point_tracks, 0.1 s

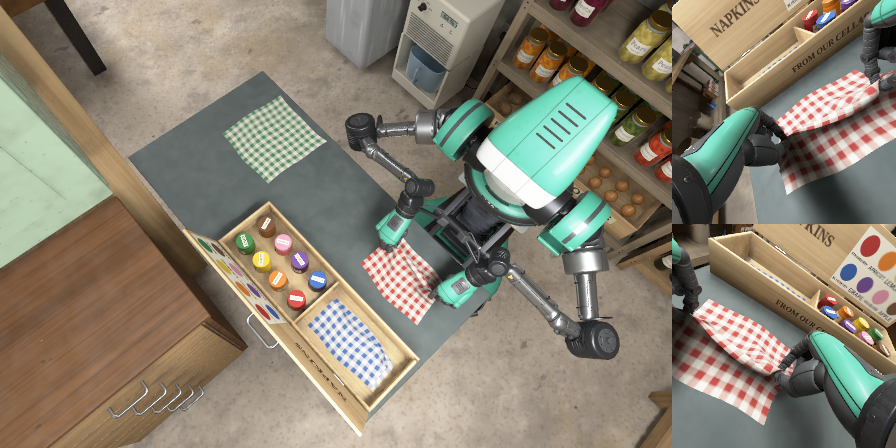R 168 69 1281, 6 47 88, -72 63 -29, 0, tips 16 39 124, 16 55 124, 7 44 67, -10 42 59, -21 41 53. L 293 191 1242, -12 26 96, 79 -56 25, 0, tips 16 -53 121, 16 -67 124, 6 -45 63, -10 -43 56, -22 -42 51. Base. Camera 1264, 5 -37 -93
0: (394.3, 227.9, 1.175)
1: (393.9, 244.2, 1.284)
2: (389.3, 248.6, 1.278)
3: (0.016, 0.039, 0.124)
4: (0.016, 0.055, 0.124)
5: (0.007, 0.044, 0.067)
6: (-0.010, 0.042, 0.059)
7: (-0.021, 0.041, 0.053)
10: (452.8, 284.4, 1.126)
11: (439.5, 287.4, 1.244)
12: (434.4, 291.6, 1.239)
13: (0.016, -0.053, 0.121)
14: (0.016, -0.067, 0.124)
15: (0.006, -0.045, 0.063)
16: (-0.010, -0.043, 0.056)
17: (-0.022, -0.042, 0.051)
base: (0.000, 0.000, 0.000)

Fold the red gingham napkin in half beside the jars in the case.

0: (394.4, 227.6, 1.173)
1: (394.0, 244.0, 1.282)
2: (389.4, 248.4, 1.276)
3: (0.015, 0.040, 0.123)
4: (0.016, 0.052, 0.124)
10: (453.1, 284.2, 1.124)
11: (439.7, 287.3, 1.242)
12: (434.6, 291.4, 1.237)
13: (0.017, -0.060, 0.118)
14: (0.017, -0.057, 0.122)
16: (-0.010, -0.043, 0.055)
17: (-0.021, -0.041, 0.051)
